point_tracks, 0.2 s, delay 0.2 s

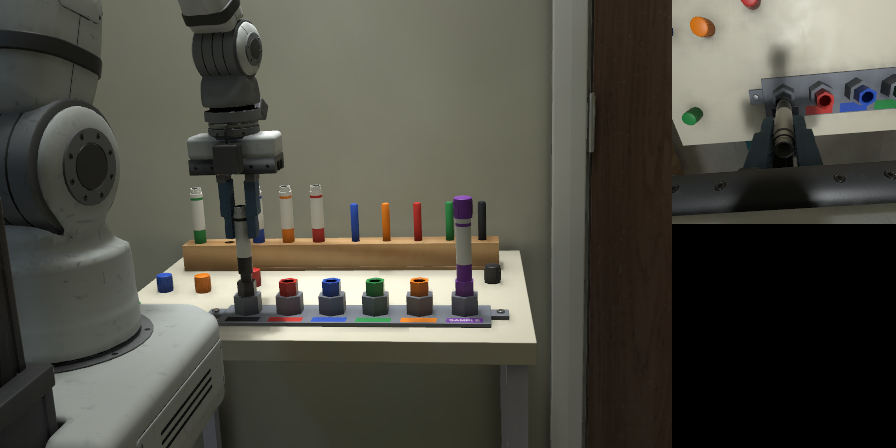R -120 5 1047, 6 97 22, 98 -2 -17, 18. Base. Camera 353, -5 -97 -23
0: (233.4, 133.6, 1.020)
1: (226.8, 227.3, 1.050)
2: (255.6, 226.9, 1.043)
base: (0.000, 0.000, 0.000)

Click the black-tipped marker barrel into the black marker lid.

0: (234.4, 148.4, 1.023)
1: (230.8, 241.3, 1.053)
2: (253.6, 241.0, 1.047)
